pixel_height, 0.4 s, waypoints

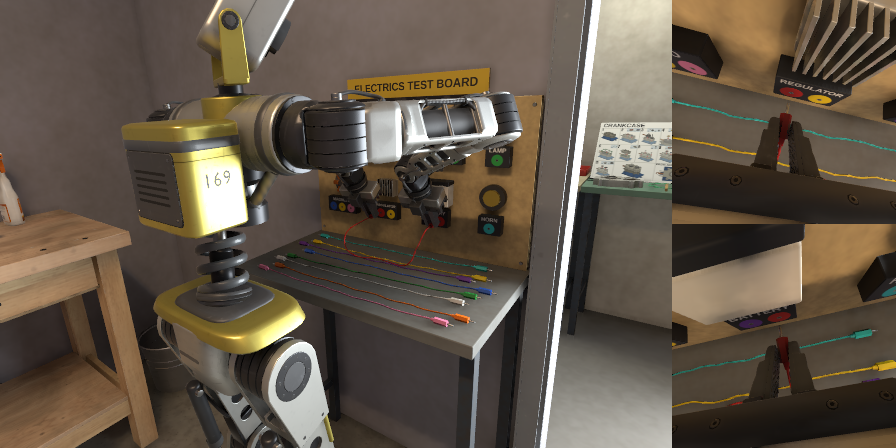R 244 338 1075, 36 81 45, 78 0 -62, 12. L 91 339 1195, 35 82 46, 79 0 -61, 12. Base. Camera 461, -2 29 96, 100 5 0

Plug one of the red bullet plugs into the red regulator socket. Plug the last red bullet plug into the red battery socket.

R433220121500499501488 L373211122500500500488
